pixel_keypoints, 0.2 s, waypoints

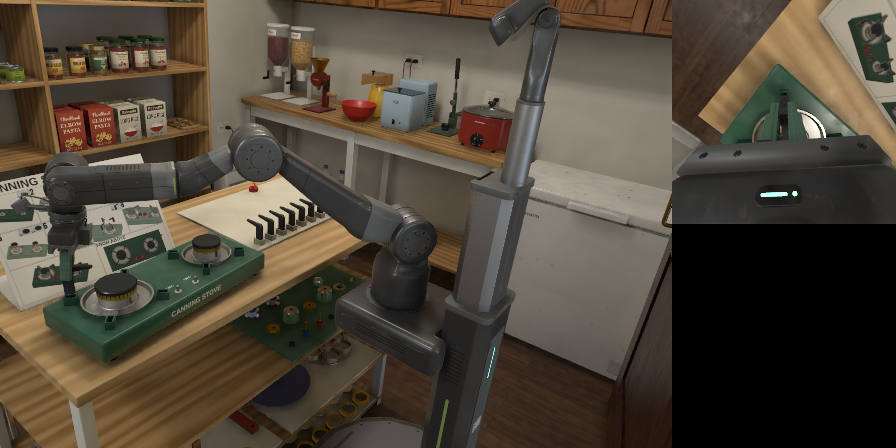R -574 104 1098, -20 90 38, -22 -42 88, 9. Base. Camera 732, 7 -91 -42

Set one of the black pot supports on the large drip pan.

R233500504232579508234572500 B500500500
